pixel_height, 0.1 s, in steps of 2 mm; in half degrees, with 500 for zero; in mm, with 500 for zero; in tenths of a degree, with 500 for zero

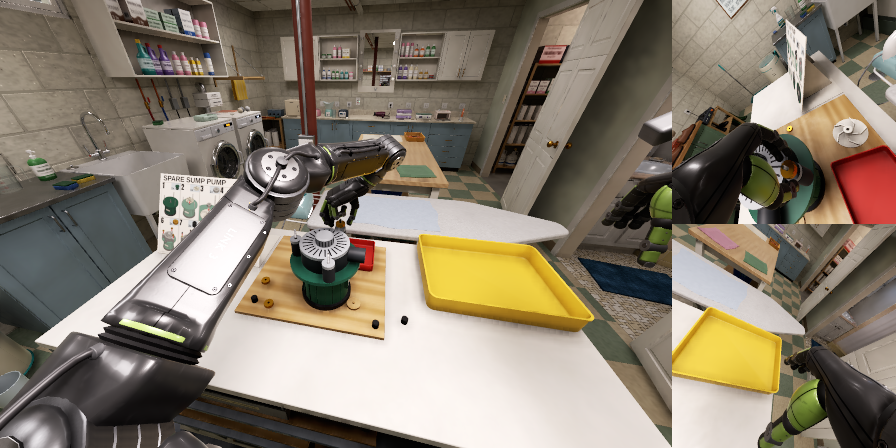R 469 215 289, 0 100 -1, 50 1 87, 96, tips 15 -12 123, 21 106 124, 4 106 125, -13 107 122, -28 104 102. L 11 340 535, -1 100 0, 100 1 2, 34, tips 15 -22 124, 24 -70 125, 6 -71 125, -10 -40 61, -22 -40 55. Base. Camera 1424, 0 55 84, 100 0 0

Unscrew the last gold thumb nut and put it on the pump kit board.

R628236604500500500500 L339220542500508500500t500499501m500499500r500500501l501501503 B500500500
